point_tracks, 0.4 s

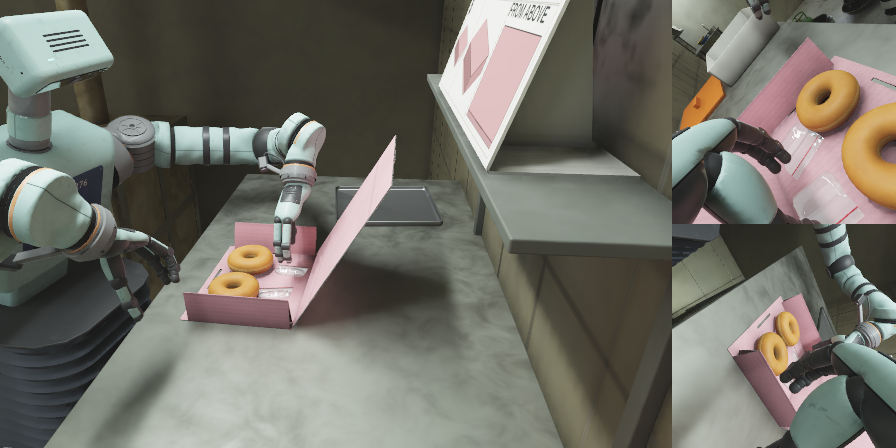R -239 91 643, 34 87 37, 19 -45 87, 68, tips 12 -1 104, 18 80 105, 3 79 105. L -87 43 886, 0 90 43, 13 -43 90, 54, tips 12 -6 104, 18 -73 105, 4 -73 105. Base. Camera 1327, 0 -90 -43
0: (105.4, 212.3, 0.599)
1: (133.6, 312.8, 0.605)
2: (168.3, 274.5, 0.681)
3: (0.012, -0.001, 0.104)
4: (0.018, 0.080, 0.105)
5: (0.003, 0.079, 0.105)
10: (283.7, 184.5, 0.835)
11: (291.2, 237.6, 0.919)
12: (282.3, 256.9, 0.853)
13: (0.012, -0.006, 0.104)
14: (0.018, -0.073, 0.105)
15: (0.004, -0.073, 0.105)
base: (0.000, 0.000, 0.000)

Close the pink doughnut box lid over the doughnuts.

0: (105.6, 212.6, 0.599)
1: (133.7, 313.0, 0.605)
2: (168.2, 274.9, 0.682)
3: (0.013, -0.001, 0.105)
10: (282.5, 165.2, 0.820)
11: (290.3, 221.0, 0.905)
12: (281.1, 239.4, 0.838)
15: (0.003, -0.073, 0.105)
